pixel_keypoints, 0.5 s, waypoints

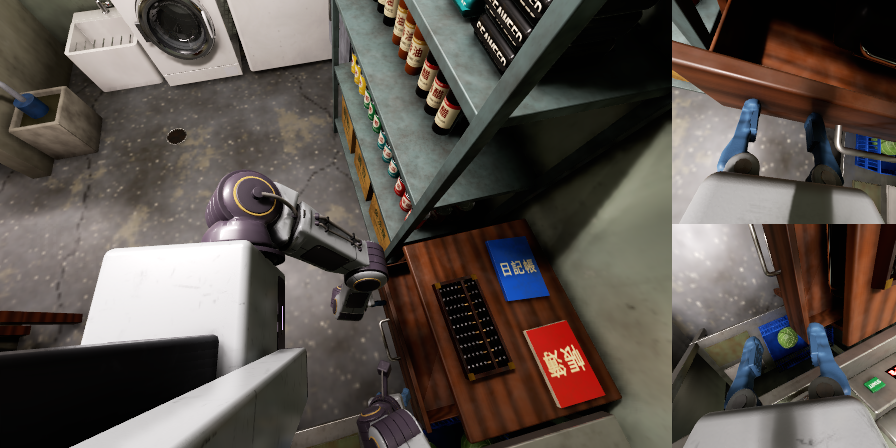R 138 419 618, 36 26 90, 91 -33 -26, 50. L 145 234 865, 71 9 70, 23 91 -36, 50. Base. Camera 1577, 0 -36 -93

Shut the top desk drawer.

R547787499542760499570753500 L542599518567606512563580507 B500500501
